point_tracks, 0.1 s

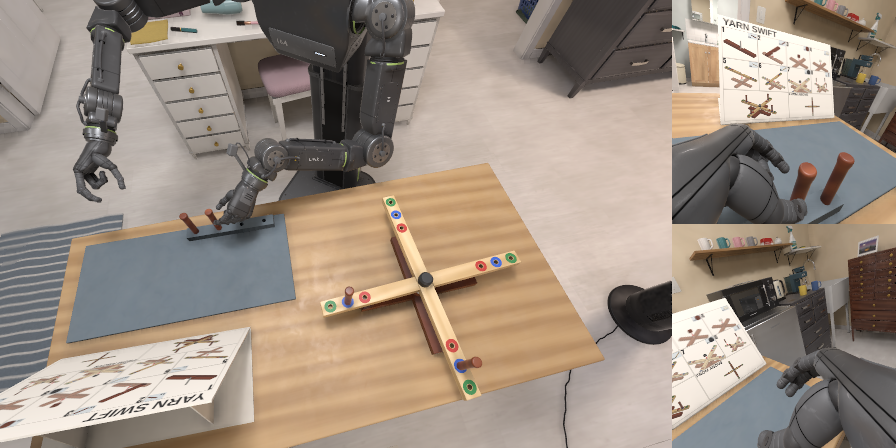R -524 -75 716, 50 84 20, -79 54 -30, 44, tips 12 11 104, 20 68 105, 5 68 105, -8 34 55, -17 33 50. L -294 -25 776, -79 34 51, -6 -87 48, 19, tips 13 -18 104, 13 -61 105, 5 -37 62, -9 -34 55, -18 -33 49. Base. Camera 767, 1 -48 -88
0: (72.9, 144.0, 0.692)
1: (121.5, 183.5, 0.726)
2: (93.5, 197.6, 0.706)
3: (0.012, 0.011, 0.104)
4: (0.020, 0.068, 0.105)
5: (0.005, 0.068, 0.105)
6: (-0.008, 0.034, 0.055)
7: (-0.017, 0.033, 0.050)
10: (248.3, 194.5, 0.715)
11: (218.3, 206.6, 0.786)
12: (216.5, 219.9, 0.767)
13: (0.013, -0.018, 0.104)
14: (0.013, -0.061, 0.105)
15: (0.005, -0.037, 0.062)
16: (-0.009, -0.034, 0.055)
17: (-0.018, -0.033, 0.049)
base: (0.000, 0.000, 0.000)

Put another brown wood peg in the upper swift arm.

3: (0.012, 0.012, 0.104)
6: (-0.008, 0.034, 0.054)
10: (242.9, 197.7, 0.725)
11: (213.7, 209.6, 0.795)
12: (211.8, 222.6, 0.777)
14: (0.013, -0.060, 0.105)
